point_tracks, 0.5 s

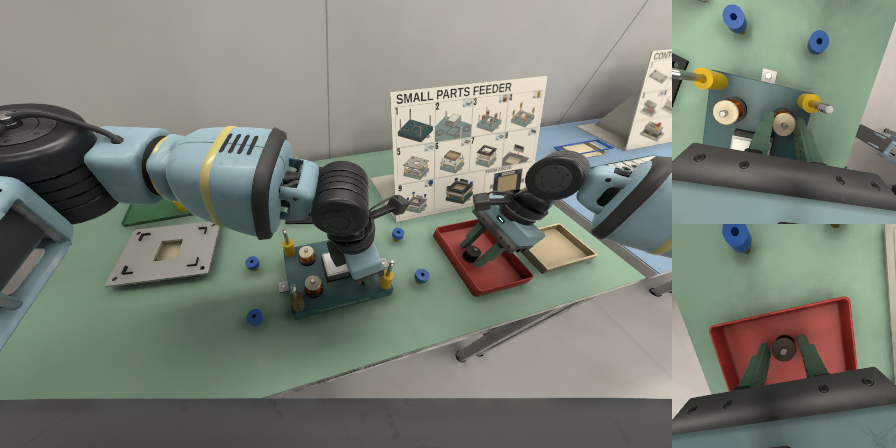R 305 64 518, -24 68 69, -25 -73 64, 40. L 57 90 453, 24 58 78, 26 73 -63, 29. Base. Head 0 49. Camera 1336, 0 -66 -75
0: (513.8, 213.0, 0.436)
1: (481.1, 262.9, 0.499)
2: (464.1, 241.2, 0.537)
10: (353.0, 236.0, 0.359)
11: (368.9, 280.5, 0.437)
12: (360.4, 258.9, 0.468)
base: (0.000, 0.000, 0.000)
head: (-0.001, 0.849)

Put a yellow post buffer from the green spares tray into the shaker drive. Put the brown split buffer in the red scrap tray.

0: (513.8, 212.9, 0.436)
1: (481.0, 262.8, 0.500)
2: (464.1, 241.1, 0.538)
10: (353.4, 237.9, 0.363)
11: (369.7, 284.3, 0.438)
12: (359.3, 258.0, 0.475)
